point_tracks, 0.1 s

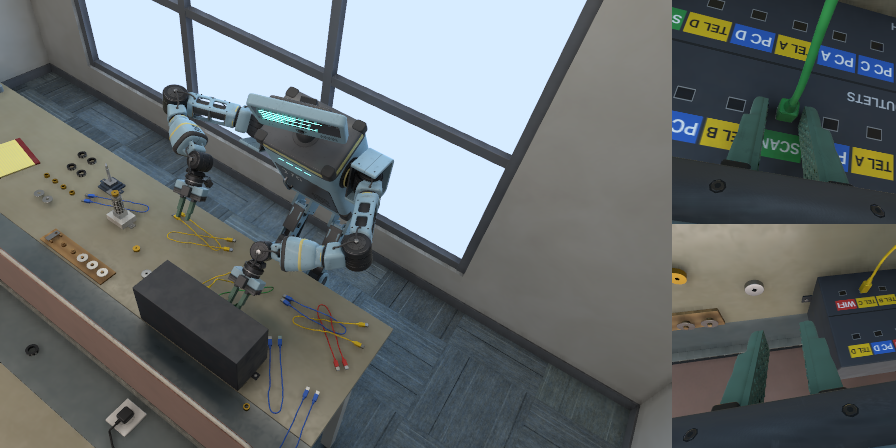R -558 -31 1833, -33 93 13, 92 35 -18, 27. L -339 271 1655, -48 87 8, 82 48 -30, 27. Base. Camera 1568, 12 -68 -72
0: (192.0, 183.6, 1.817)
1: (176.8, 212.4, 1.837)
2: (187.9, 216.8, 1.828)
10: (249.4, 273.6, 1.645)
11: (237.8, 308.8, 1.648)
12: (227.0, 301.3, 1.662)
base: (0.000, 0.000, 0.000)

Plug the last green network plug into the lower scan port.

0: (192.0, 183.7, 1.817)
1: (176.8, 212.5, 1.837)
2: (187.9, 216.9, 1.828)
10: (249.9, 273.0, 1.645)
11: (238.4, 308.2, 1.648)
12: (227.6, 300.7, 1.662)
